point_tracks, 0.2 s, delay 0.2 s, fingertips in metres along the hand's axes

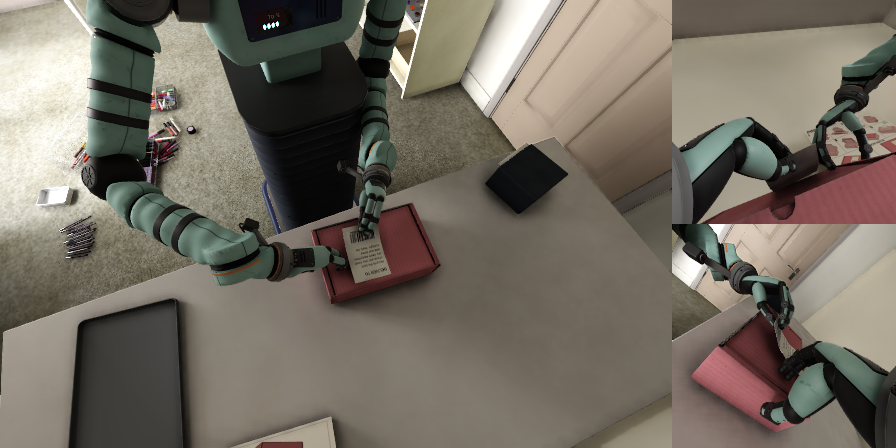R -24 84 615, 21 37 90, 97 -21 -14, 43, tips 12 12 104, 18 67 106, 3 67 105. L 53 9 623, -32 95 -2, -22 -5 97, 0, tips 12 -37 104, 16 -45 104, 3 -45 106. Base. Camera 1473, 0 -40 -91
0: (305.2, 247.0, 0.506)
1: (308.3, 267.8, 0.619)
2: (338.1, 261.7, 0.610)
3 thumb: (0.012, 0.012, 0.104)
4 index: (0.018, 0.067, 0.106)
5 middle: (0.003, 0.067, 0.105)
10: (379.5, 172.2, 0.626)
11: (359.4, 227.1, 0.632)
12: (362.4, 227.7, 0.613)
13 thumb: (0.012, -0.037, 0.104)
14 index: (0.016, -0.045, 0.104)
15 middle: (0.003, -0.045, 0.106)
base: (0.000, 0.000, 0.000)

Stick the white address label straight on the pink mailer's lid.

0: (306.3, 248.0, 0.509)
1: (308.4, 268.4, 0.622)
2: (338.4, 262.5, 0.614)
5 middle: (0.004, 0.068, 0.107)
10: (379.5, 172.8, 0.626)
11: (359.4, 227.7, 0.633)
12: (362.3, 228.4, 0.613)
13 thumb: (0.014, -0.053, 0.097)
14 index: (0.017, -0.035, 0.100)
15 middle: (0.003, -0.039, 0.102)
